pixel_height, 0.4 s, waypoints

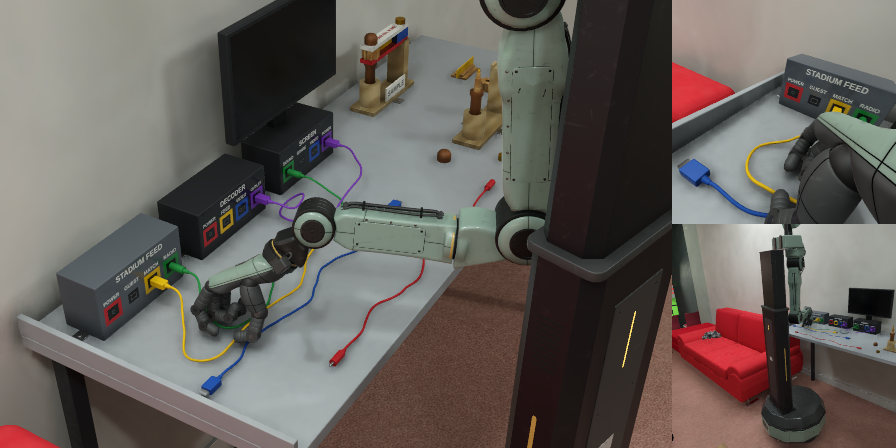R -190 1065 1230, -15 92 -37, -93 0 36, 15, tips 22 32 130, 23 80 131, 8 54 86, -13 48 79. Base. Camera 1073, 0 56 83, 100 0 0

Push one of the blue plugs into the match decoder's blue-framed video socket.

R222335041500506500503t500498499i500503500m500499504r500500501 B500500500
